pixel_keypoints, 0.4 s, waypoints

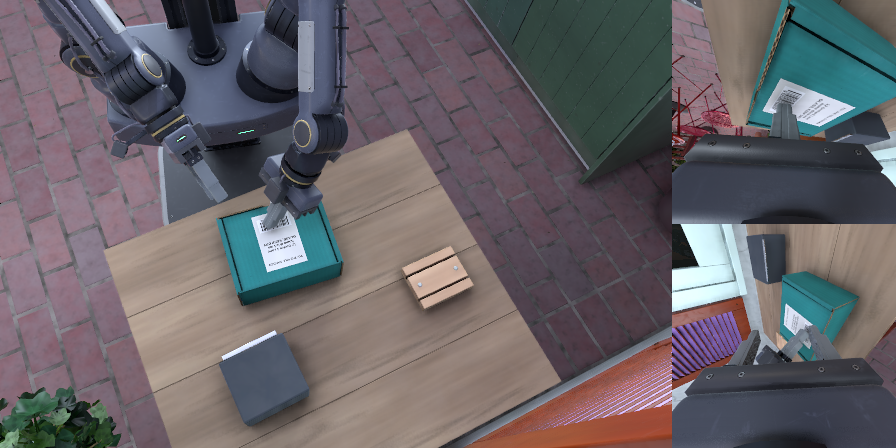R -207 -54 988, 52 81 28, -35 -11 93, 70. L -119 -7 1067, -42 63 65, 62 73 -30, 0. Base. Camera 1073, 4 -40 -92

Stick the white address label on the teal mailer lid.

R338364500 L461422495440495495434483496 B500500500
